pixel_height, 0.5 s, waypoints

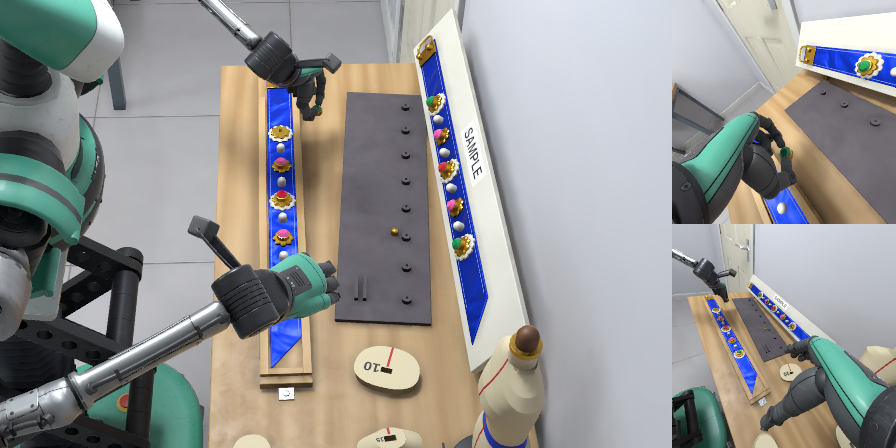R -50 1028 873, -23 91 36, 77 -6 64, 96, tips 15 -12 123, 21 106 124, 4 106 125, -13 107 122, -28 104 102. L -8 1225 1486, 19 98 -5, -26 0 -96, 8, tips 18 -31 107, 18 -61 108, 6 -45 63, -10 -42 56, -22 -42 51. Base. Camera 1305, 2 71 70, 100 -2 0

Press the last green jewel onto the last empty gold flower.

R277296277500500500500t500500500 L279112070499528500492t499494496i502508495m500501500r500501501l501501501 B500500500
